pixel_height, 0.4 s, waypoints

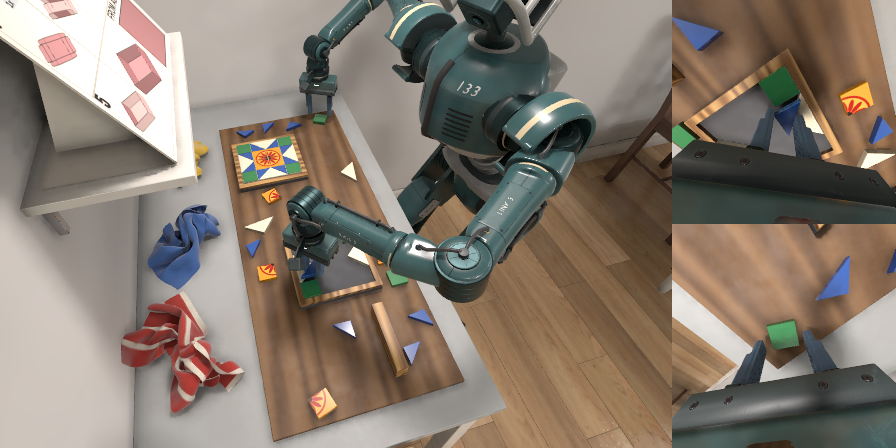R -59 793 1139, 0 100 -1, -98 0 21, 53. L -59 780 518, 0 100 0, -87 0 49, 27. Base. Camera 842, -1 77 64, 100 1 0

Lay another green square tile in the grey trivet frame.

R319114032501501500500 L312269054501501499490 B500500500
